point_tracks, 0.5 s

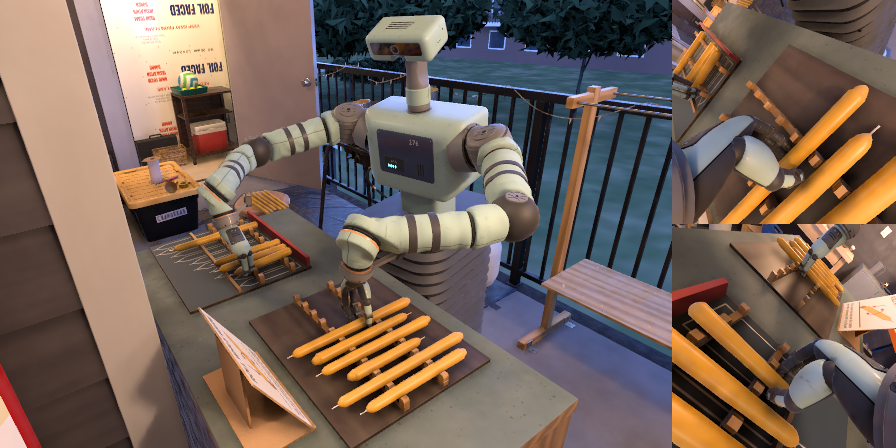R -228 110 1112, -3 79 61, 54 53 -66, 14, tips 13 26 104, 18 52 105, 4 52 105. L 55 195 908, 27 96 9, 49 -5 -87, 28, tips 12 -19 105, 18 -60 106, 3 -60 105. Base. Camera 1468, -4 -90 -44
0: (238.8, 229.6, 1.039)
1: (241.2, 263.2, 1.124)
2: (246.6, 271.2, 1.101)
3: (0.013, 0.026, 0.104)
4: (0.018, 0.052, 0.105)
5: (0.004, 0.052, 0.105)
10: (346.3, 262.4, 0.897)
11: (368.3, 319.9, 0.888)
12: (355.6, 316.7, 0.929)
13: (0.012, -0.019, 0.105)
14: (0.018, -0.060, 0.106)
15: (0.003, -0.060, 0.105)
base: (0.000, 0.000, 0.000)

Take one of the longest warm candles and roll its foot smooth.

0: (238.6, 228.3, 1.037)
1: (240.6, 261.5, 1.123)
2: (246.8, 270.5, 1.097)
3: (0.013, 0.023, 0.104)
4: (0.018, 0.055, 0.106)
5: (0.004, 0.054, 0.106)
10: (346.7, 262.5, 0.898)
11: (365.2, 319.1, 0.899)
12: (359.2, 317.6, 0.919)
13: (0.012, -0.025, 0.105)
14: (0.018, -0.054, 0.106)
15: (0.003, -0.051, 0.105)
